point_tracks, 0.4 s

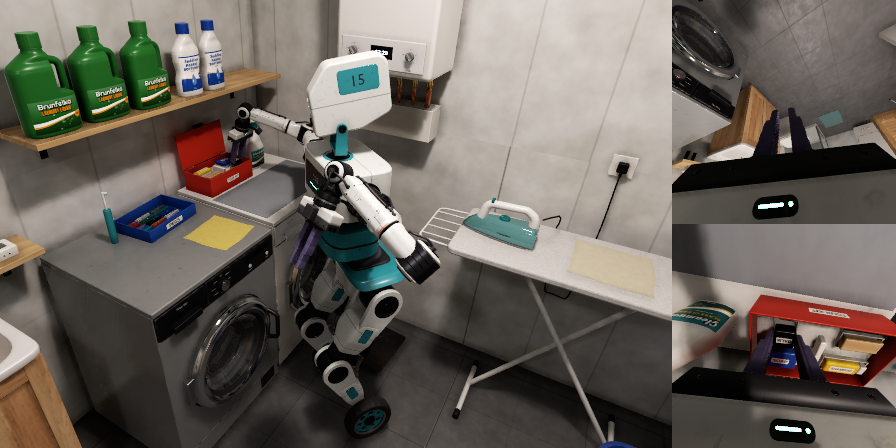R -477 -310 2150, -28 75 60, -48 44 -76, 39. L -102 101 1190, -42 89 16, 61 41 -67, 18. Base. Camera 939, 3 -86 -51
0: (239.3, 136.7, 2.077)
1: (239.4, 156.3, 2.172)
2: (231.5, 160.3, 2.127)
10: (315.4, 220.7, 1.170)
11: (300.6, 264.4, 1.177)
12: (292.7, 257.7, 1.202)
base: (0.000, 0.000, 0.000)

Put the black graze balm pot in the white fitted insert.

0: (239.7, 139.1, 2.082)
1: (238.9, 158.7, 2.174)
2: (232.3, 162.1, 2.136)
